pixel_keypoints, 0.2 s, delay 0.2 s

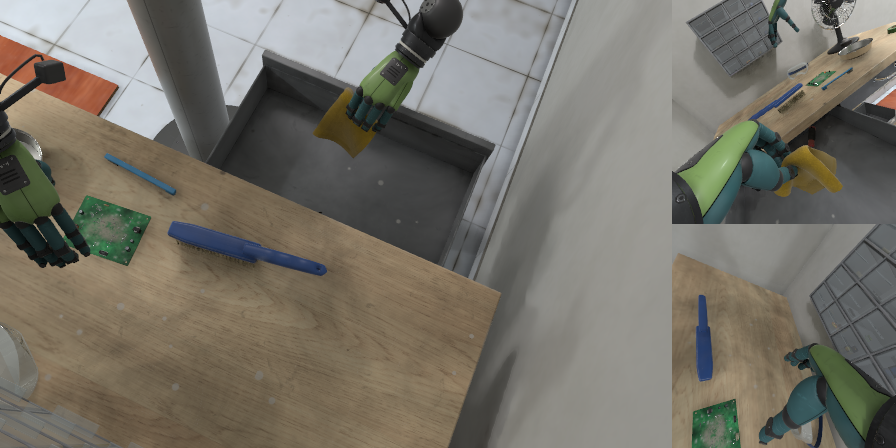R -375 -11 782, -5 35 94, 50 82 -28, 96, tips 15 -12 123, 21 106 124, 4 106 125, -13 107 122, -28 104 102. L 41 -203 1049, -34 45 83, 54 -63 56, 3, tips 19 -34 126, 22 -55 124, 4 -50 120, -12 -55 122, -28 -57 109. Camera 1872, 5 -35 -93

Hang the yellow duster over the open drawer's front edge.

R189432500214437500244539500 L556237548542295549538304554t501488496i499510496m500504498r500500500l500499500
